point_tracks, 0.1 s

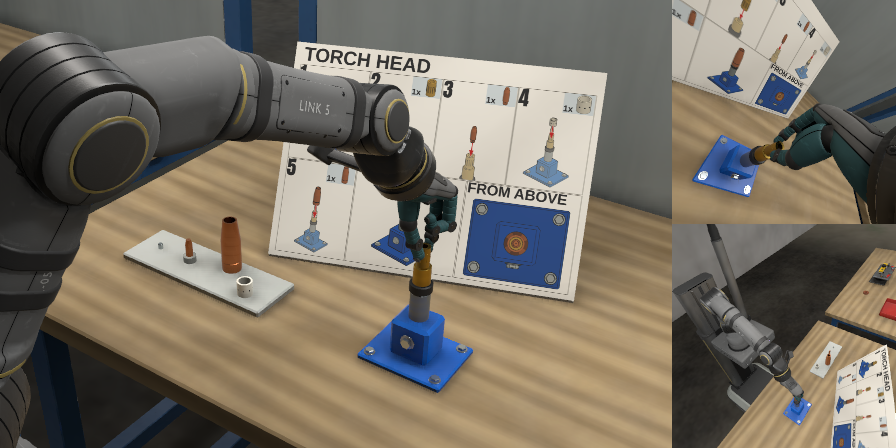R 98 25 953, -1 86 51, 76 -33 57, 2, tips 10 29 104, 16 49 106, 5 37 60. Base. Camera 660, 2 -86 -51
0: (430.9, 147.9, 0.892)
1: (416.5, 249.3, 0.947)
2: (430.3, 242.5, 0.959)
3: (0.010, 0.029, 0.104)
4: (0.016, 0.049, 0.106)
5: (0.005, 0.037, 0.060)
base: (0.000, 0.000, 0.000)

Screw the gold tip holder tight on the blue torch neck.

0: (430.6, 147.9, 0.892)
1: (416.8, 249.0, 0.947)
2: (429.4, 242.8, 0.958)
3: (0.016, 0.035, 0.102)
4: (0.014, 0.043, 0.104)
